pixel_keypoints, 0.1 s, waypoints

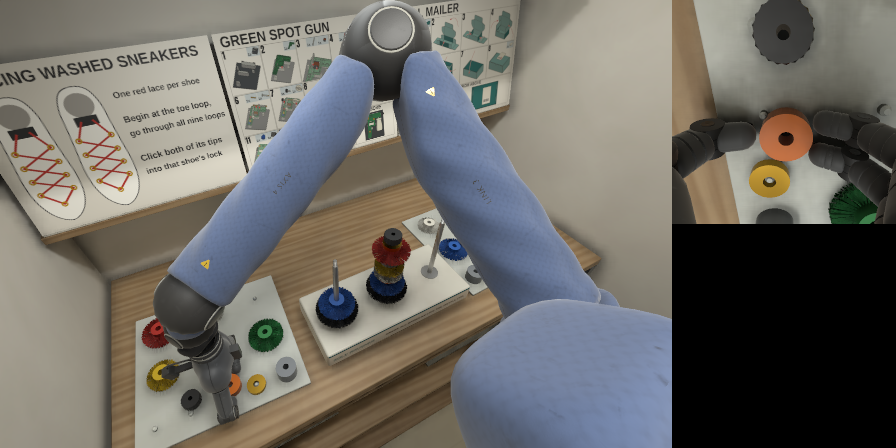R -222 347 705, 3 73 69, -30 -65 70, 45, tips 0 -35 159, 15 33 160, -15 33 160. Base. Camera 1542, -2 -73 -68

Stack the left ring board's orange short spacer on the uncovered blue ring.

R380705500396763503394722497t500503500i500496500m500496500 B500500500
